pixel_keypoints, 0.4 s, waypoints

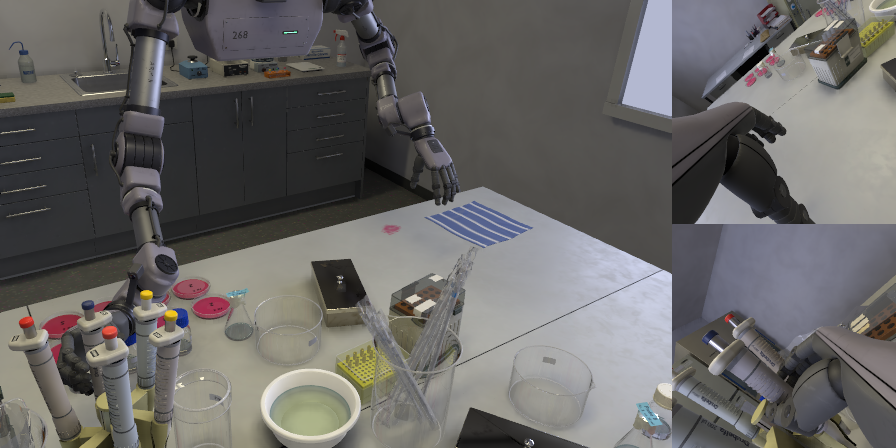R -346 206 856, 51 36 -78, -86 15 -49, 24, tips 16 26 124, 22 65 125, 5 65 125, -12 64 122, -31 61 110. L 238 -83 1541, -4 90 44, -51 -40 76, 96, tips 15 12 123, 26 -105 124, 5 -106 125, -16 -106 122, -40 -102 103. Base. Camera 802, 4 -90 -44

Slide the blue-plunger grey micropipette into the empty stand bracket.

R242622537279670548231687535t499487500i501515500m500515500r499514500l496516500 L594386500 B500500500
